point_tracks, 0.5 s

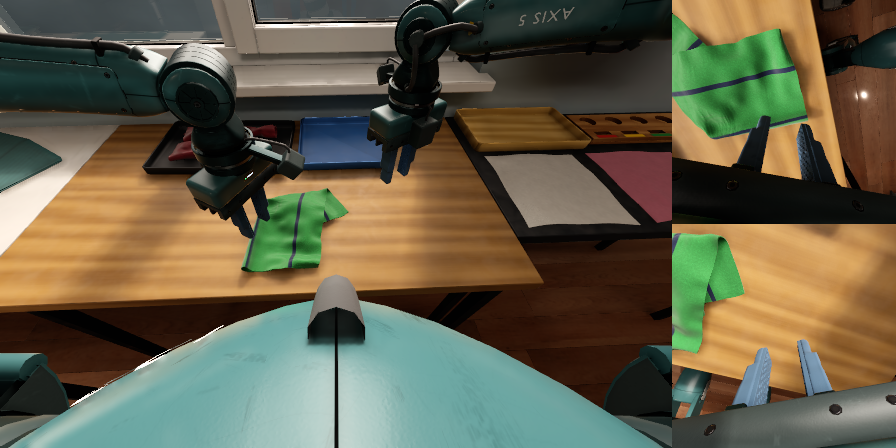R 107 -95 453, 0 63 78, 85 -42 33, 30. L -133 -4 409, 0 63 78, -47 69 -56, 30. Base. Head 0 52. Camera 433, 0 -62 -78
0: (409.1, 104.6, 0.359)
1: (383.3, 175.5, 0.444)
2: (404.5, 165.9, 0.461)
10: (230.1, 160.3, 0.315)
11: (243.5, 231.6, 0.395)
12: (263.5, 210.7, 0.423)
base: (0.000, 0.000, 0.000)
head: (0.001, 0.901)

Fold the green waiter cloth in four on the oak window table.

0: (413.6, 106.8, 0.358)
1: (387.6, 177.9, 0.442)
2: (407.4, 167.2, 0.461)
10: (232.3, 159.6, 0.315)
11: (243.5, 230.2, 0.395)
12: (266.7, 211.1, 0.421)
